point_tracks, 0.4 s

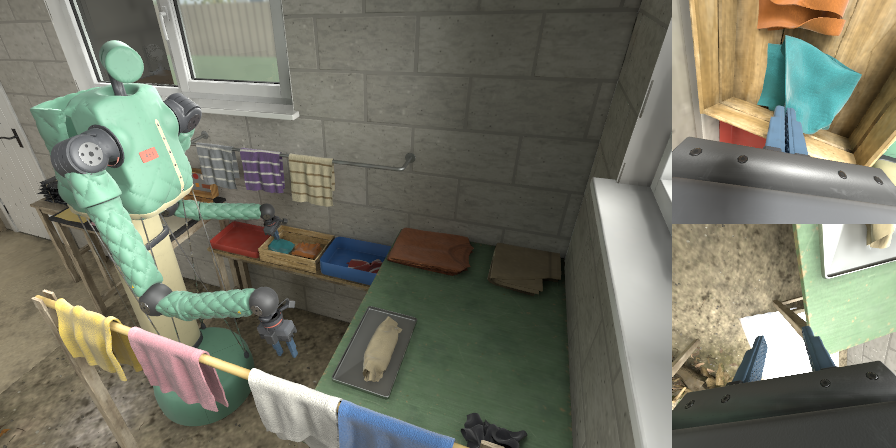R -157 410 1318, 28 86 43, 88 -5 -48, 47. L -336 74 2337, 16 67 72, -35 72 -59, 2. Base. Camera 1974, -6 -85 -53
0: (273.0, 322.8, 1.266)
1: (277.6, 350.0, 1.333)
2: (294.6, 352.1, 1.302)
10: (270.1, 221.8, 2.250)
11: (275.0, 237.5, 2.330)
12: (276.7, 234.6, 2.343)
base: (0.000, 0.000, 0.000)

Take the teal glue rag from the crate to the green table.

0: (272.9, 322.9, 1.266)
1: (277.5, 350.1, 1.333)
2: (294.5, 352.2, 1.302)
10: (267.1, 223.1, 2.217)
11: (273.4, 236.9, 2.307)
12: (275.1, 233.5, 2.318)
